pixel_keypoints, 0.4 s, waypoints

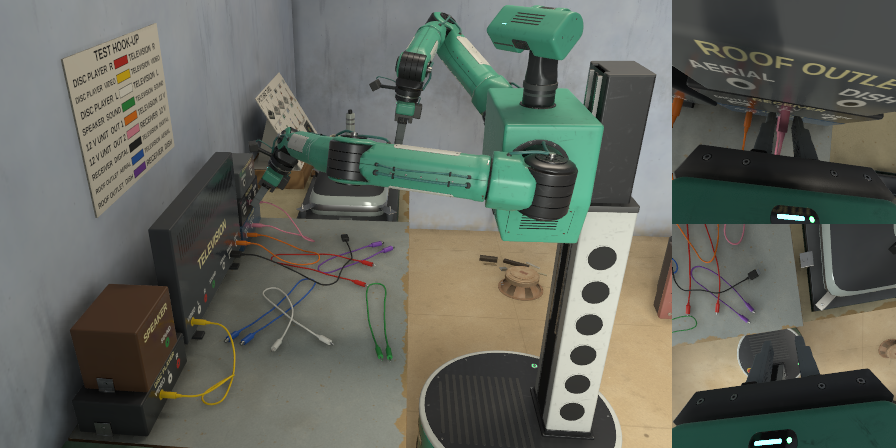R 173 -226 1666, -13 89 44, 11 -43 89, 30. L -226 -68 1717, -55 72 43, 11 -44 89, 22. Base. Camera 809, -2 -90 -44

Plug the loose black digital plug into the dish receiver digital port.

R569314500 L442413497423457497419466497 B500500500
